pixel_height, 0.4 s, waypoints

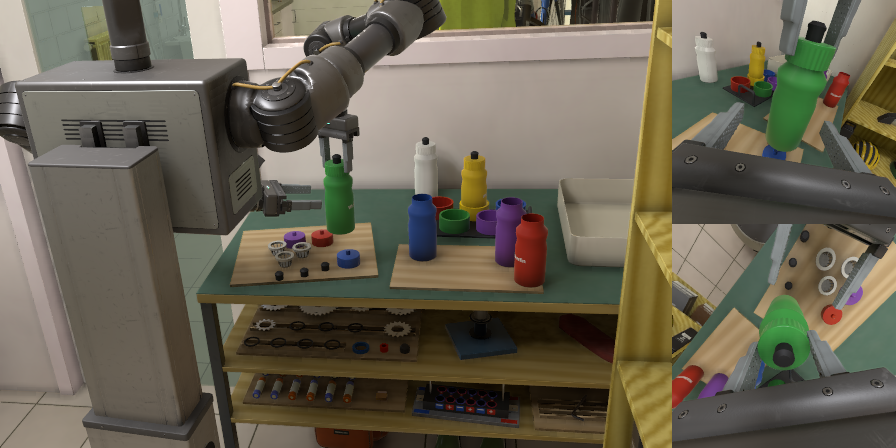R -34 555 1557, 0 100 -1, -75 1 66, 57. L -103 631 1553, 95 18 27, 28 0 -96, 96. Base. Camera 830, -3 41 91, 100 7 0

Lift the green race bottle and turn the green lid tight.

R333162277501496500490 L310196199500500500500 B500500500
